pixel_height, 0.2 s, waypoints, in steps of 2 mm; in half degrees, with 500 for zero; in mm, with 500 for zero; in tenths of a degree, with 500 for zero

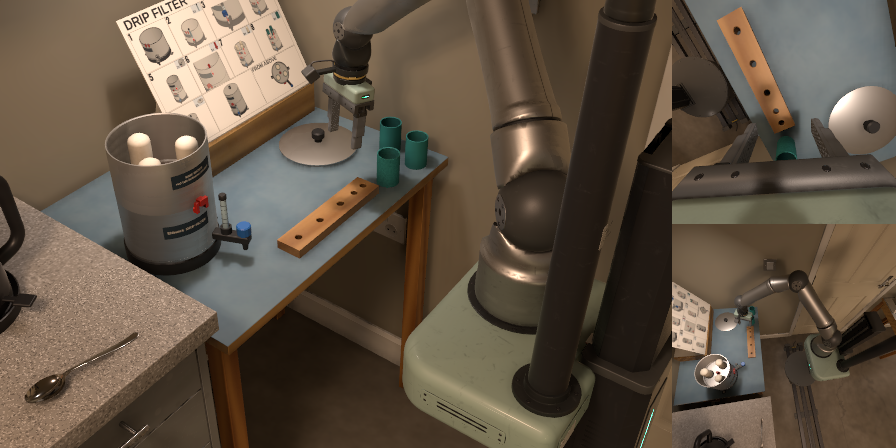R 8 874 1416, -8 100 -6, -56 0 83, 71. Base. Camera 1809, -1 61 79, 100 1 0

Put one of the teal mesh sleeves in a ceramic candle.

R366136455500510500500 B500500500
